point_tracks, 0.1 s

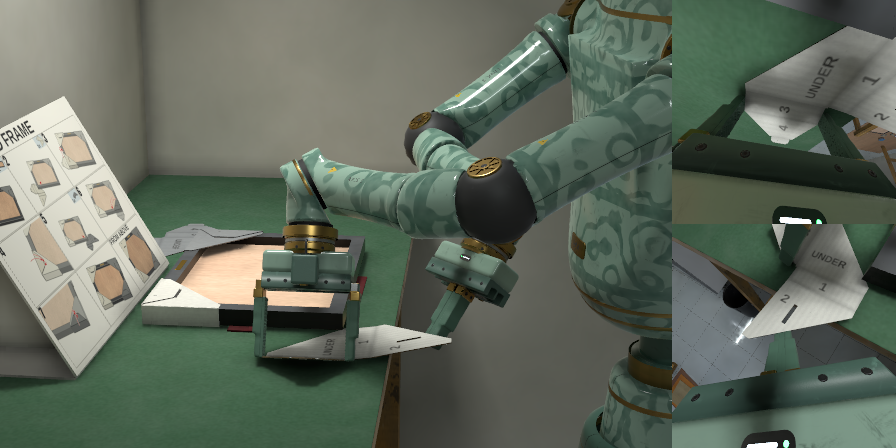R 126 145 1425, -51 85 -15, -59 -22 78, 0. L -39 155 1385, -5 99 -15, 99 3 -11, 101. Base. Camera 570, 0 -96 -29
0: (480.1, 256.4, 1.443)
1: (439.0, 339.0, 1.418)
2: (428.6, 334.4, 1.433)
10: (308.5, 252.4, 1.403)
11: (352.5, 350.6, 1.379)
12: (255.6, 346.6, 1.392)
base: (0.000, 0.000, 0.000)

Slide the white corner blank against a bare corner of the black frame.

0: (477.5, 249.9, 1.470)
1: (437.0, 331.0, 1.444)
2: (426.9, 326.4, 1.460)
10: (310.0, 246.8, 1.425)
11: (349.5, 343.3, 1.407)
12: (262.8, 339.8, 1.418)
